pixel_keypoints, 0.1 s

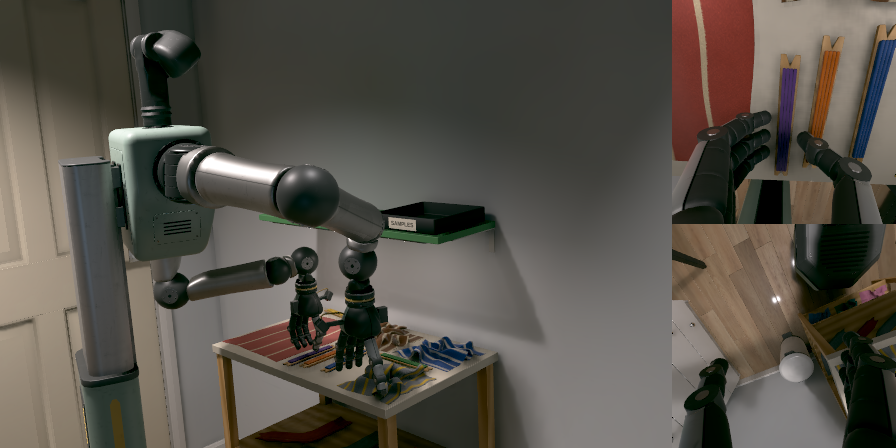R 57 303 1416, 6 98 18, -41 -14 90, 126, tips 0 -75 145, 23 74 147, 0 74 147, -23 74 147. L -72 328 1921, 6 98 18, 67 9 -73, 30, tips 0 24 145, 23 -23 147, 0 -23 147, -23 -23 147. Base. Camera 701, -6 -98 -18

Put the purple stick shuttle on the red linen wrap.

R524636500543739500512704500 L469618500479683498466676501t500501500i500500500m500500500r500500500
